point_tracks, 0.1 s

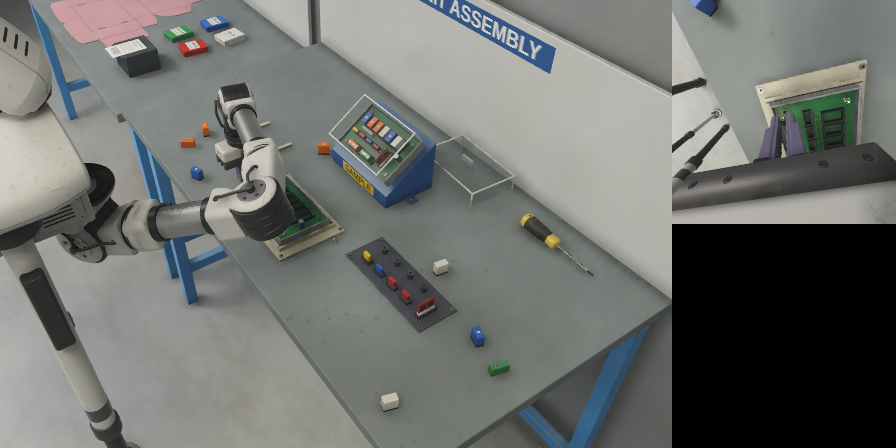R -208 -96 1555, 1 74 67, 84 -38 40, 8. Base. Camera 1044, -1 -73 -68
0: (240.2, 139.5, 1.474)
1: (240.5, 183.9, 1.549)
2: (251.1, 179.7, 1.560)
base: (0.000, 0.000, 0.000)

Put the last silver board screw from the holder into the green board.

0: (240.6, 140.4, 1.476)
1: (242.4, 184.2, 1.552)
2: (250.0, 181.1, 1.560)
